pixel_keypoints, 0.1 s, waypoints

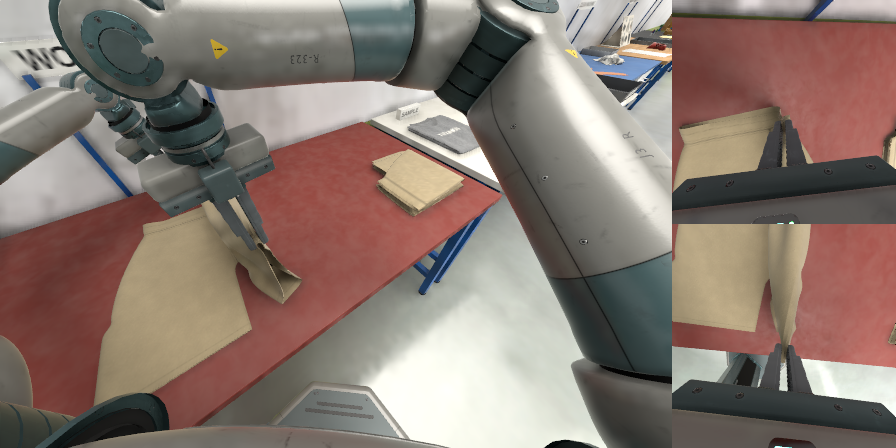R -134 23 371, 8 63 77, 80 -50 33, 10. L -425 -143 670, 29 48 83, 76 -64 11, 7. Base. Head 5 47. Camera 522, 0 -68 -73

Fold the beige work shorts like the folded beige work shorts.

R376430470405524478419512474 L317381490361422492351432491 B500500500 E497499
